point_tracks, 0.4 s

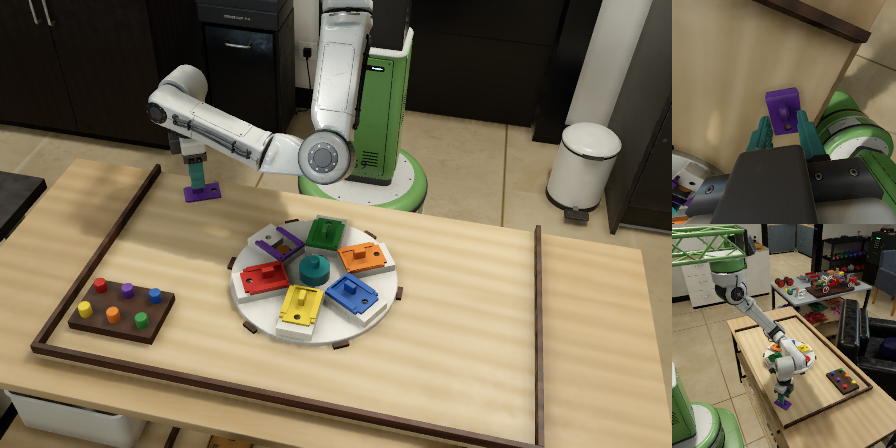R -308 -104 1474, -3 74 67, -28 -65 71, 36. Base. Camera 986, 3 -74 -67
0: (189.3, 130.7, 1.393)
1: (197.6, 183.5, 1.454)
2: (194.2, 168.5, 1.493)
base: (0.000, 0.000, 0.000)

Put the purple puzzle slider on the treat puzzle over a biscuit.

0: (188.7, 138.0, 1.405)
1: (196.9, 190.2, 1.466)
2: (193.8, 175.0, 1.505)
